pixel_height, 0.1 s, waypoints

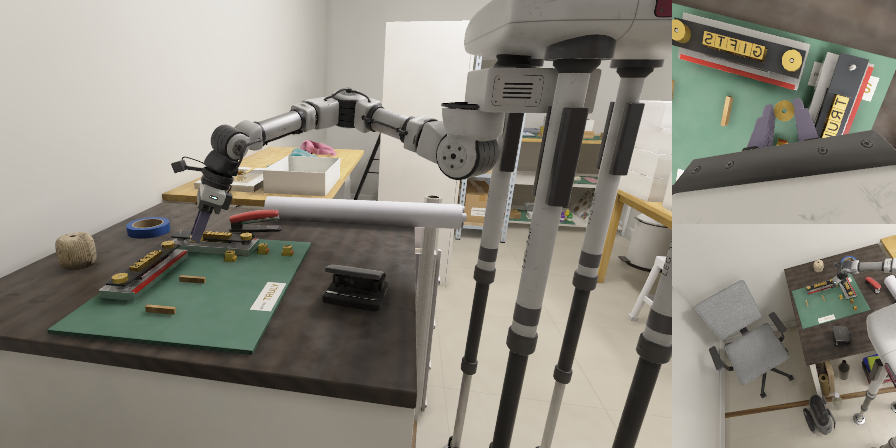R -318 328 860, -39 91 -13, -33 -1 94, 26. Base. Camera 404, 0 33 94, 100 -1 0

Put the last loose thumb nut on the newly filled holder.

R187227076500476500474 B499500500
